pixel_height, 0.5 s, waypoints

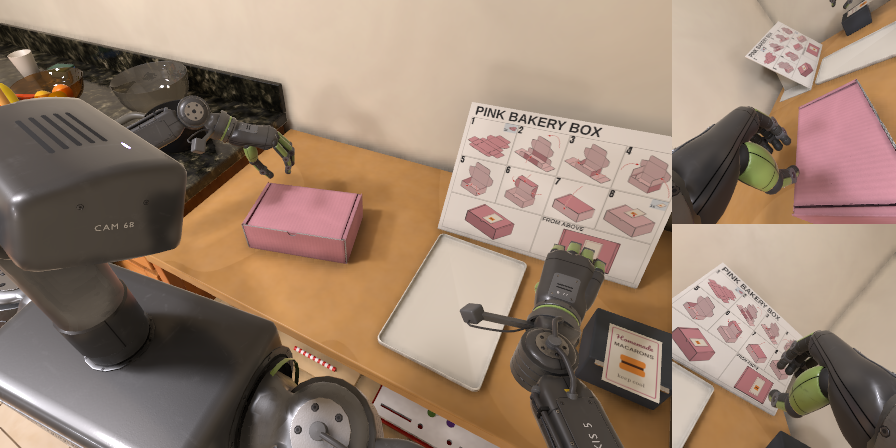R 335 552 431, 44 68 58, 33 -73 60, 29, tips 15 24 124, 21 69 125, 4 69 125, -12 70 121, -28 72 109. L -175 564 778, 29 96 2, -96 29 -3, 30, tips 15 -25 124, 21 -70 126, 4 -70 125, -13 -70 121, -27 -72 109. Base. Camera 714, -5 69 72, 100 7 0

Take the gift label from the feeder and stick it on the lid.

R656391159513506492500t500500499i500500501m500500500r500500500l500500500 L277170151500500500501t500501500i500500500m500501500r500500500l500500500 B500500500
